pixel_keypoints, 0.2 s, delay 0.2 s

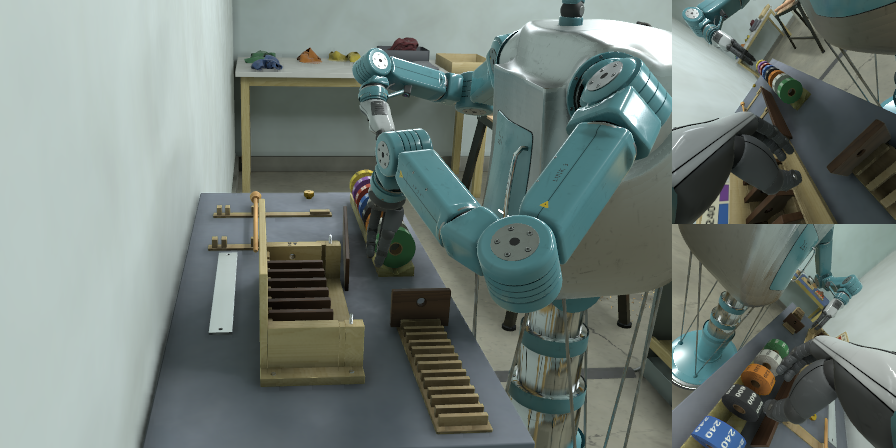R 100 -130 1644, -3 94 34, 10 34 -94, 40, tips 15 19 124, 24 74 125, 6 74 125. L 70 51 1266, -18 95 26, 10 28 -95, 24, tips 15 -27 125, 24 -66 126, 7 -66 125. Base. Camera 601, 3 -94 -34

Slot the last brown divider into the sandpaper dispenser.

R547329500542403502546416498t500501500i500500500m500501500 L587473489576580496571567492t500500500i500499500m500500500 B500500500
